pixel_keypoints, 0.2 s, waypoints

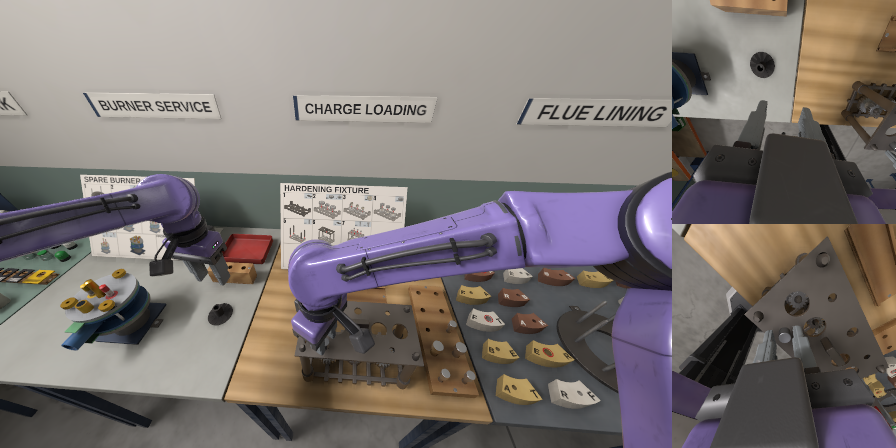R -25 227 443, 1 78 63, 55 -53 65, 26. L -283 118 514, 0 77 63, 98 12 -15, 47. Base. Camera 1483, 0 -78 -63

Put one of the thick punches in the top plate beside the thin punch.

R498607467491675472505646473 L355518499 B500500500
